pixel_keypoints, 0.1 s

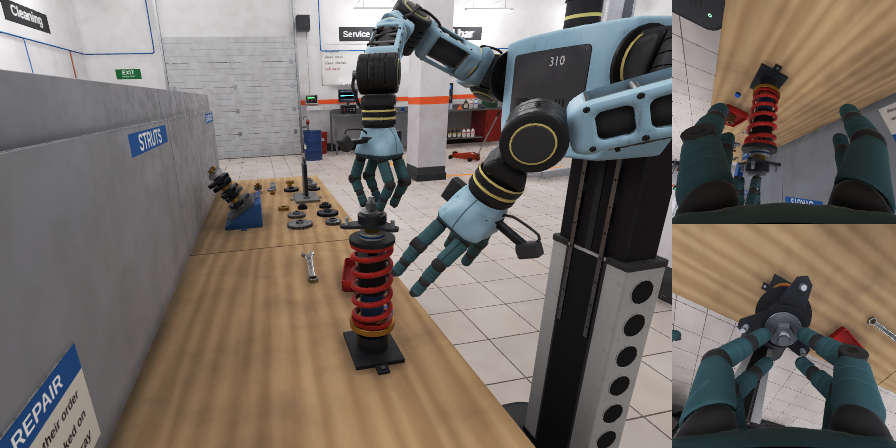R 80 -45 715, 4 95 32, -63 -22 74, 27, tips 18 -21 131, 19 21 131, -19 21 131, -19 -21 131. L 146 57 558, -32 70 63, -73 24 -64, 112, tips 19 66 131, 19 -66 131, -19 -66 131, -19 66 131. Base. Camera 1264, -3 -95 -31

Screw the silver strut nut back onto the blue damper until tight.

R535365509550463523523461495t500500500i500500500m500501500r500499500 L644467500t500500500i500500499m500500500r500501499 B500500500
